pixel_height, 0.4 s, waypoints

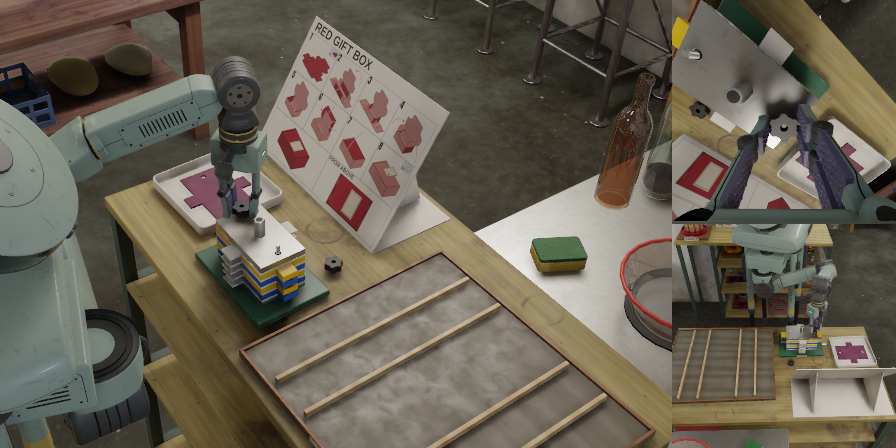R -137 995 1219, 0 100 0, -96 0 26, 31. Base. Camera 1126, 2 65 76, 100 -3 0

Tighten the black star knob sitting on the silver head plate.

R241204130499581500510
